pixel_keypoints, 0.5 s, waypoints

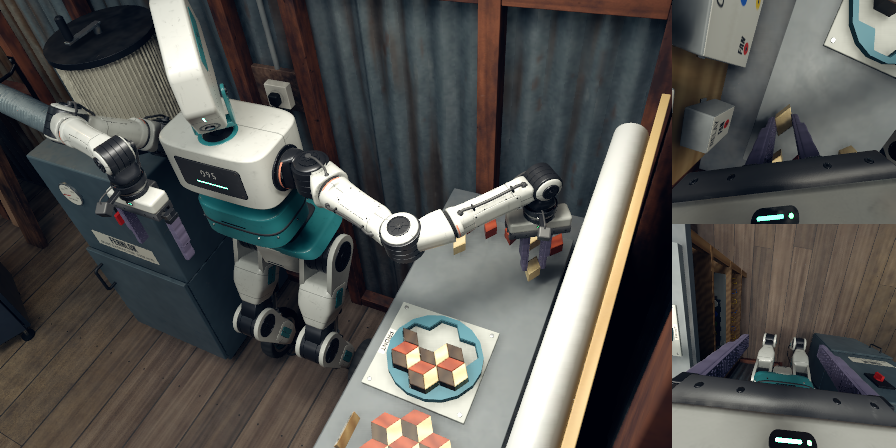R -380 45 1301, 16 68 71, -87 -24 43, 128. L 459 91 1364, 17 68 71, -99 13 11, 30. Base. Camera 2073, -16 -68 -71

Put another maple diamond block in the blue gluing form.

R308472500354542500305516500 L649594428639645433657642434 B500500500
